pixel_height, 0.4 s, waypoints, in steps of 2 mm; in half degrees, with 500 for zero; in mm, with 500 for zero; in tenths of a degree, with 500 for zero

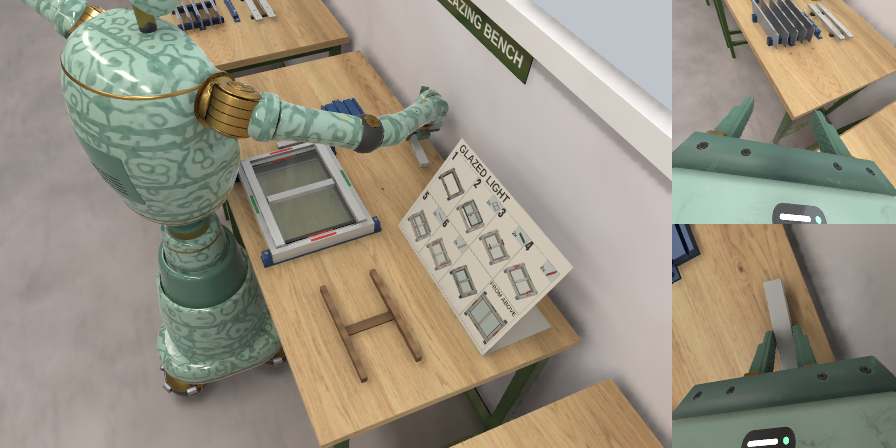R 236 1123 1308, -10 88 46, 98 0 21, 25. L -614 1013 1638, 19 58 79, 97 2 -24, 80. Base. Camera 2017, 0 76 65, 100 0 0

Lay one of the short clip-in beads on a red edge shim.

R400117485500500500475 L150043502 B500501500
